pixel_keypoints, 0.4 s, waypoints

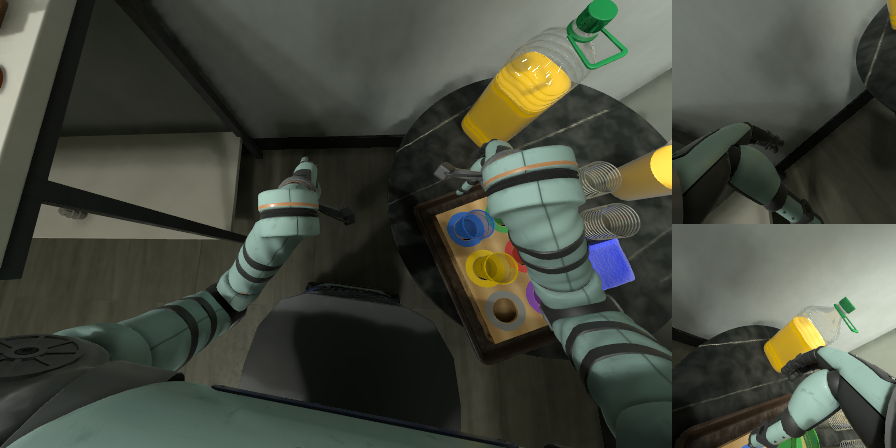R 258 -97 428, 5 18 98, 54 -84 12, 71, tips 13 -2 105, 18 82 106, 3 82 105. L -46 -75 484, 7 18 98, 11 98 -19, 81, tips 13 10 103, 18 -89 104, 3 -89 105. Base. Head 9 50. Camera 1030, -7 -18 -98

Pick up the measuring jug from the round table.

R738368516658438517687397510t500499500i500499501m500500500 L466411501480481500476416501 B500500501
